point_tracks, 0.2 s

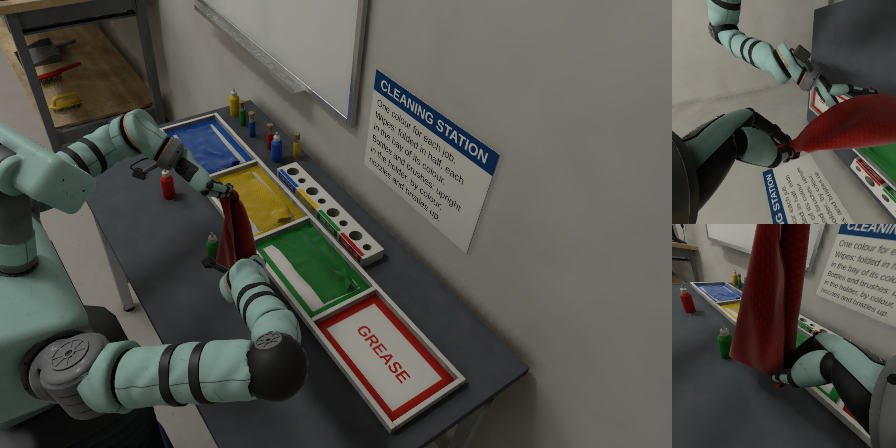R -211 116 1204, -50 38 78, 56 -55 62, 0, tips 13 38 105, 18 43 106, 3 37 104. L -223 -70 1098, 58 19 79, -59 -58 57, 0, tips 13 -40 103, 18 -44 106, 3 -38 102. Base. Camera 1066, 7 -73 -68
0: (261.0, 257.0, 1.111)
1: (237.0, 277.7, 1.198)
2: (243.1, 272.3, 1.211)
3: (0.013, 0.038, 0.105)
4: (0.018, 0.043, 0.106)
5: (0.003, 0.037, 0.104)
10: (177.1, 173.1, 1.002)
11: (222.6, 185.9, 1.103)
12: (227.3, 191.3, 1.092)
13: (0.013, -0.040, 0.103)
14: (0.018, -0.044, 0.106)
15: (0.003, -0.038, 0.102)
base: (0.000, 0.000, 0.000)

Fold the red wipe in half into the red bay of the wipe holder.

3: (0.019, 0.076, 0.079)
4: (0.015, 0.015, 0.089)
5: (0.005, 0.026, 0.097)
10: (177.1, 173.1, 1.002)
11: (222.7, 185.9, 1.103)
12: (227.3, 191.3, 1.092)
13: (0.018, -0.071, 0.082)
14: (0.015, -0.018, 0.091)
15: (0.005, -0.031, 0.098)
